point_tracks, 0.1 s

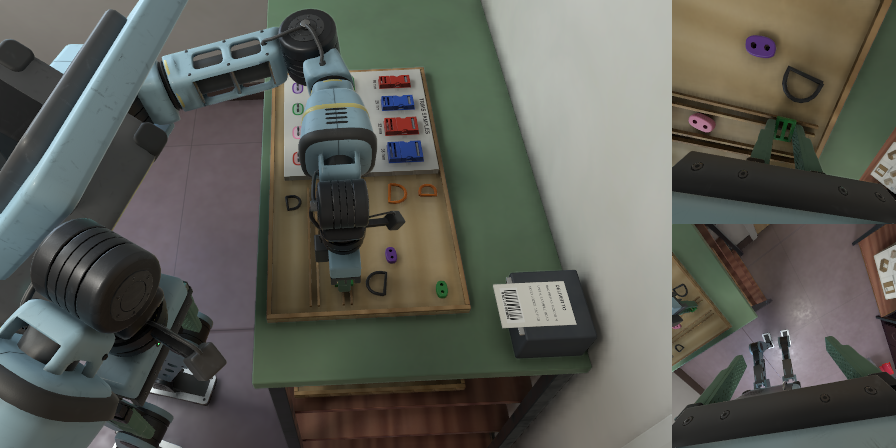R -179 158 621, 2 57 82, -27 79 -55, 110. L 13 91 1004, 2 57 82, 7 82 -57, 25. Base. Camera 907, -2 -57 -82
0: (131.8, 323.2, 0.522)
1: (191.2, 317.9, 0.656)
2: (138.2, 432.4, 0.585)
10: (342.1, 237.3, 0.906)
11: (343.6, 287.3, 0.992)
12: (341.7, 264.7, 1.017)
base: (0.000, 0.000, 0.000)

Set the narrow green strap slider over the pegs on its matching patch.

10: (342.0, 236.1, 0.904)
11: (343.0, 280.2, 0.996)
12: (342.2, 269.8, 1.008)
